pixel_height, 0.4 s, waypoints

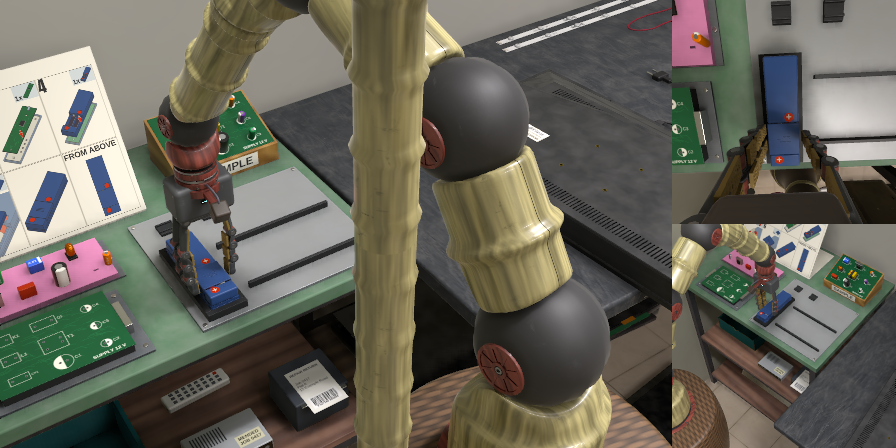R -215 916 1057, 0 100 0, 84 0 53, 56. Base. Camera 965, -1 62 79, 100 2 0

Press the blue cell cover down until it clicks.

R208264059500500500499 B500500500
